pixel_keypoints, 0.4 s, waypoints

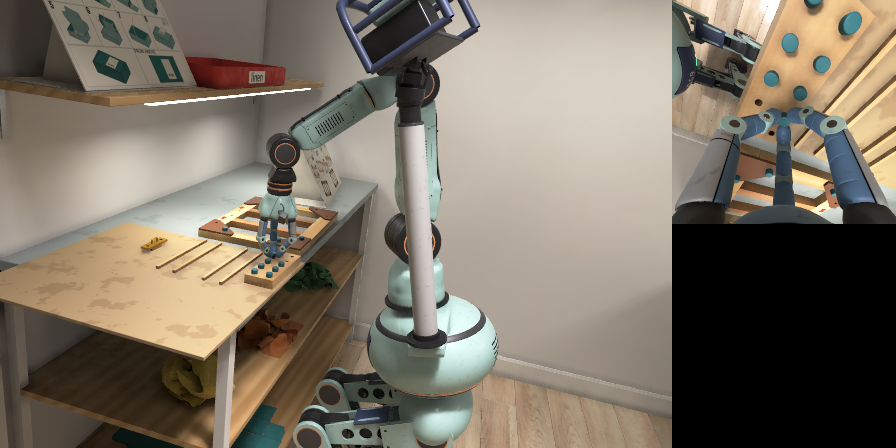R -153 66 1322, -11 95 30, -95 -19 25, 11, tips 0 -13 147, 12 6 147, -13 7 147. Base. Camera 534, 12 -95 -31

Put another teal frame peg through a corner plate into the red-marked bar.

R438446504438516505430514503t500504498i495498498m506497498 B500500500
